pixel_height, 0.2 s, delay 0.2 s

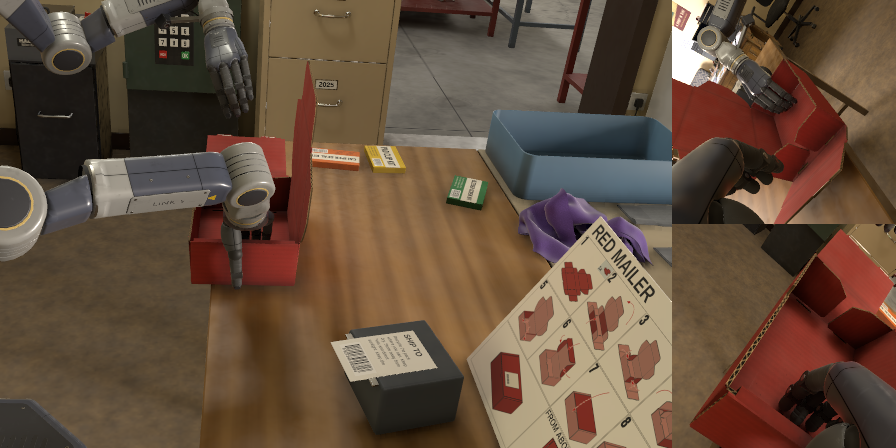R -97 656 1011, 4 100 -4, -9 4 99, 59, tips 15 11 124, 21 88 126, 4 82 125, -13 83 122, -28 86 109. L -156 530 1395, 32 95 -7, -10 11 99, 96, tips 15 12 123, 21 -105 125, 4 -102 126, -13 -100 123, -28 -101 104. Base. Camera 675, 4 49 87, 100 -9 0

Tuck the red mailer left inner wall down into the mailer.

R235272011497500500498t500500501i501495500m500501500r500500500l500500500 L231105134496501502480t500486501i500514500m500510499r500506498l500509504 B500500500
